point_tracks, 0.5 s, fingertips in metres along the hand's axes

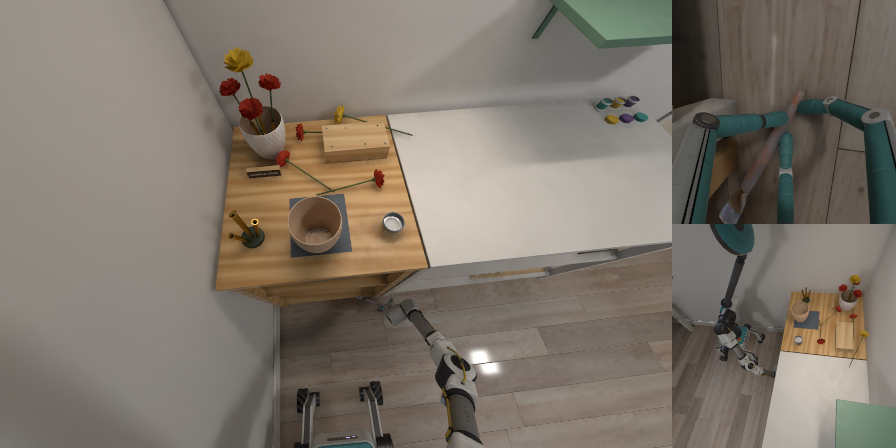R 304 491 1333, 9 22 97, -36 92 -17, 20, tips 0 -1 196, 20 12 199, -19 14 199. Base. Camera 1432, 0 -42 -91
0: (389.1, 308.6, 1.216)
1: (387.2, 302.3, 1.336)
2: (385.0, 308.8, 1.329)
3 thumb: (0.000, -0.001, 0.196)
4 index: (0.020, 0.012, 0.199)
5 middle: (-0.019, 0.014, 0.199)
base: (0.000, 0.000, 0.000)

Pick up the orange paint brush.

0: (389.2, 308.6, 1.210)
1: (387.7, 301.0, 1.332)
2: (384.7, 310.3, 1.322)
3 thumb: (0.000, -0.016, 0.198)
4 index: (0.026, 0.016, 0.199)
5 middle: (-0.026, 0.017, 0.199)
